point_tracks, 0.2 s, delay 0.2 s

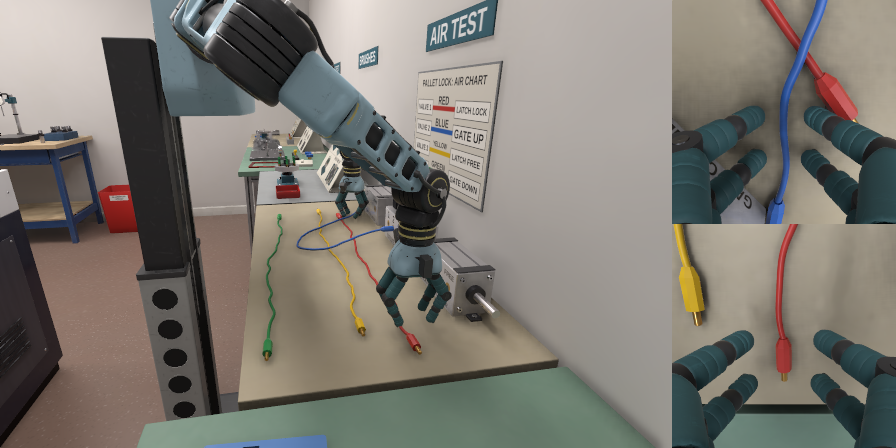R 131 152 650, 0 94 33, 98 -6 17, 41, tips 19 -29 131, 19 28 131, -19 28 131, -19 -28 131. L 55 -40 1317, 0 94 33, -91 -14 39, 26, tips 19 21 131, 19 -21 131, -19 -21 131, -19 21 131. Base. Camera 418, 0 -94 -33
0: (414.8, 246.9, 0.610)
1: (393.4, 312.1, 0.645)
2: (426.5, 308.4, 0.655)
3: (0.019, -0.029, 0.131)
4: (0.019, 0.028, 0.131)
5: (-0.019, 0.028, 0.131)
6: (-0.019, -0.028, 0.131)
10: (351.0, 178.3, 1.277)
11: (344.6, 210.9, 1.326)
12: (356.8, 212.5, 1.308)
13: (0.019, 0.021, 0.131)
14: (0.019, -0.021, 0.131)
15: (-0.019, -0.021, 0.131)
16: (-0.019, 0.021, 0.131)
base: (0.000, 0.000, 0.000)

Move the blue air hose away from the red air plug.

0: (414.7, 246.8, 0.610)
1: (393.3, 312.0, 0.645)
2: (426.4, 308.4, 0.656)
6: (-0.019, -0.029, 0.130)
10: (350.9, 179.0, 1.277)
11: (345.6, 211.7, 1.325)
12: (355.7, 213.0, 1.310)
13: (0.019, 0.016, 0.131)
14: (0.019, -0.017, 0.131)
15: (-0.019, -0.016, 0.131)
16: (-0.019, 0.016, 0.131)
